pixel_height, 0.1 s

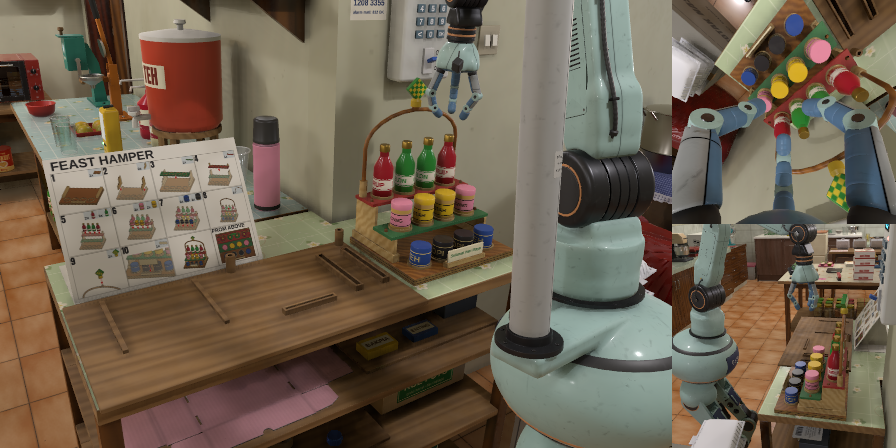R 266 272 1282, -1 100 4, -74 -3 67, 44, tips 0 -30 147, 26 15 146, -26 15 146. Base. Camera 634, 1 40 92, 100 -3 0

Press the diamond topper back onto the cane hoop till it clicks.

R440093392499521500501t500500500i500500500m499500500 B500500500
